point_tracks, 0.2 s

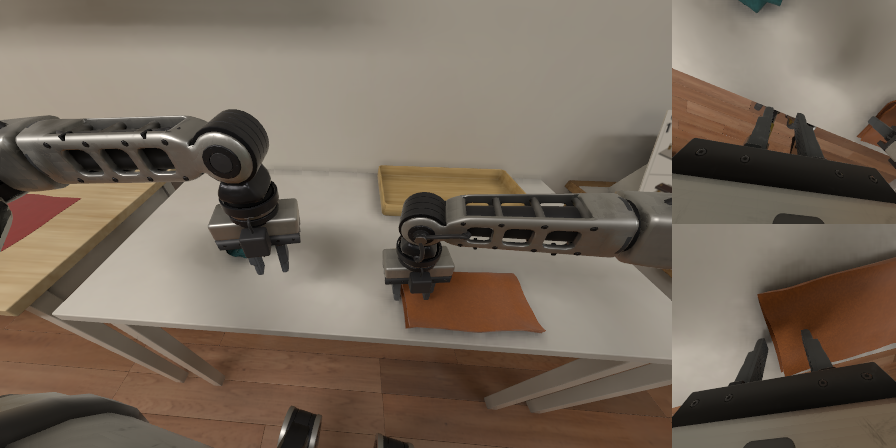R 155 143 464, 14 72 68, 99 -7 -13, 48. L -108 69 381, 0 72 69, 99 -9 9, 30. Base. Camera 450, 0 -72 -69
0: (415.8, 256.2, 0.383)
1: (393.2, 292.7, 0.468)
2: (427.1, 291.7, 0.459)
10: (253.8, 210.1, 0.298)
11: (286.4, 262.3, 0.383)
12: (256.3, 265.4, 0.378)
base: (0.000, 0.000, 0.000)

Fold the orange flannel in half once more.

0: (414.9, 260.3, 0.391)
1: (394.0, 295.4, 0.476)
2: (424.7, 294.3, 0.468)
10: (253.8, 209.5, 0.298)
11: (286.5, 261.8, 0.383)
12: (256.3, 265.0, 0.378)
